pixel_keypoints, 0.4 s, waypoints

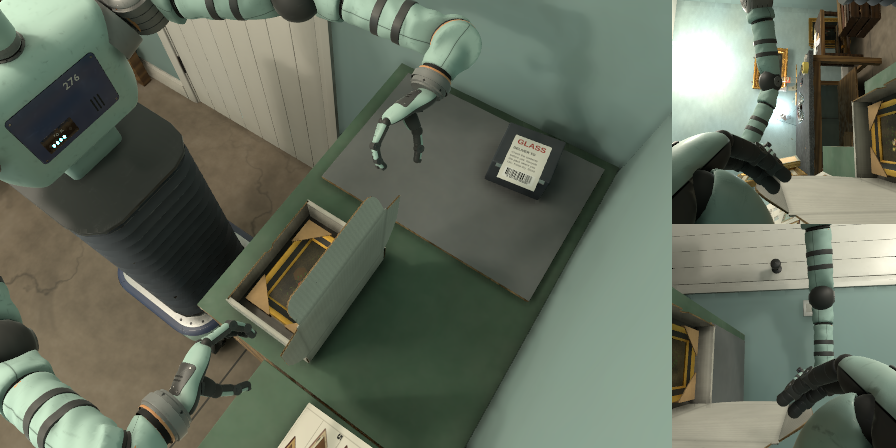R -128 189 671, 71 10 69, 0 -99 15, 58, tips 13 4 105, 18 74 105, 4 74 105. L 105 -107 800, 6 94 33, 91 -19 37, 58, tips 13 -4 105, 18 -74 105, 4 -74 105. Base. Camera 925, -5 -43 -90

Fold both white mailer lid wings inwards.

R354699561428732549432655549t500500500i500500500m500500500 L552335523574437518538448521t500500500i500500500m500500500 B500500500
